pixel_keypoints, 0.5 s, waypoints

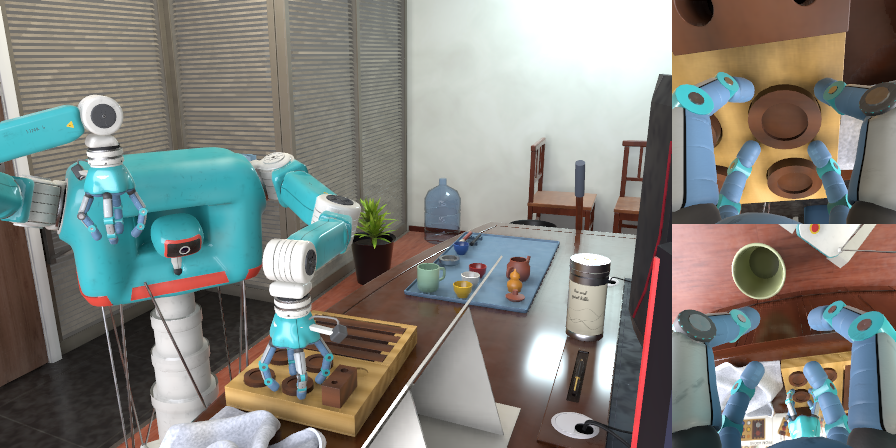R -404 16 1070, 3 96 27, 98 -9 19, 51, tips 0 -32 123, 32 0 123, 0 32 123, -32 0 123. L -65 264 982, 4 96 27, 23 25 -94, 61, tips 0 37 122, 37 0 123, 0 -37 123, -37 0 123. Base. Camera 564, -3 -96 -26

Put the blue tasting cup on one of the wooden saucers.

R272415500259514500303509501t500500501i500500500m500500500r500500500 L458615496466730499458698494t500498500i498500499m500503500r502500500 B500500500
